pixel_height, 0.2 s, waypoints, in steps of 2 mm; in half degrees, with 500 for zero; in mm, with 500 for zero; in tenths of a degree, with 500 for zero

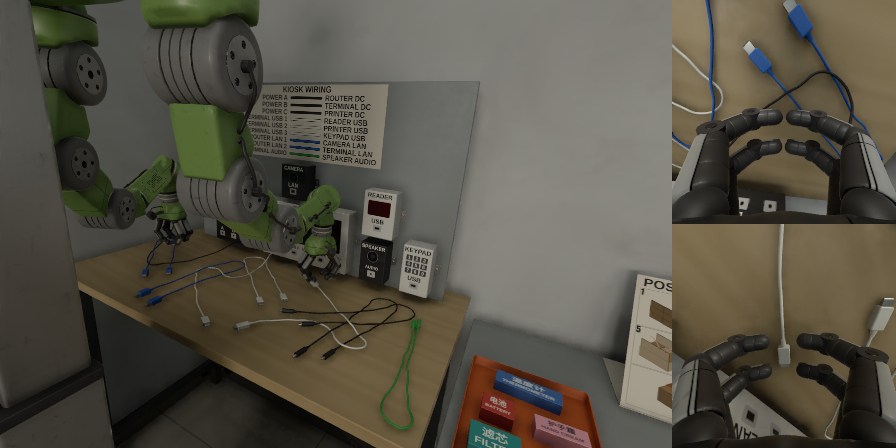R -28 454 938, -3 100 5, -89 0 -45, 26, tips 18 -21 130, 18 21 130, -18 21 131, -18 -21 131. L -524 413 1064, 2 100 4, -94 0 33, 3, tips 19 9 130, 18 -9 131, -18 -9 131, -18 9 131. Base. Camera 1336, 2 28 96, 100 -6 0

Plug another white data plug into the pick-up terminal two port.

R317281435500499500501t500500500i500500500m500500500r500500500 L174243462500500500499t500500500i500499500m500500501r500500500 B500500500
